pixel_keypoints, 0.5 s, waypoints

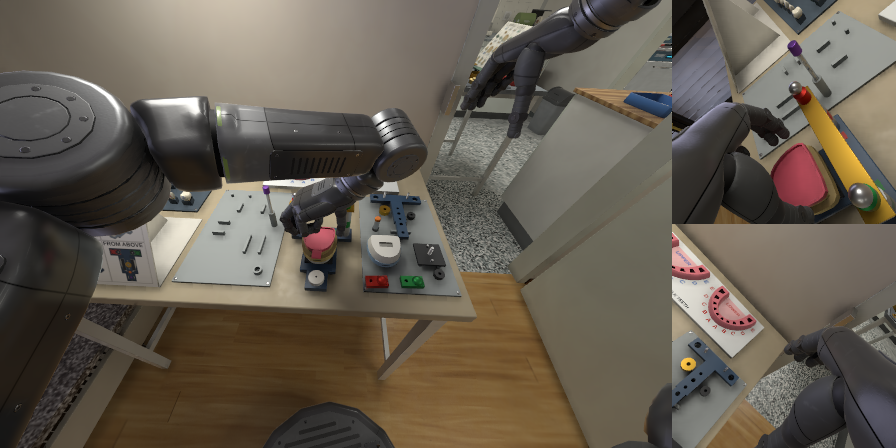R 259 -184 378, -4 69 72, -20 -71 67, 96, tips 15 -12 123, 21 106 124, 4 106 125, -13 107 122, -28 104 102. L -38 10 450, -4 68 73, 100 9 -2, 74, tips 15 -2 124, 24 -91 126, 7 -92 125, -10 -40 66, -21 -39 59. Base. Camera 1246, 4 -69 -73

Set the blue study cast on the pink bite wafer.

R700193497676359498631318498 L346419186401542195365494310t500500500i500500500m500500500r500500500l500500500
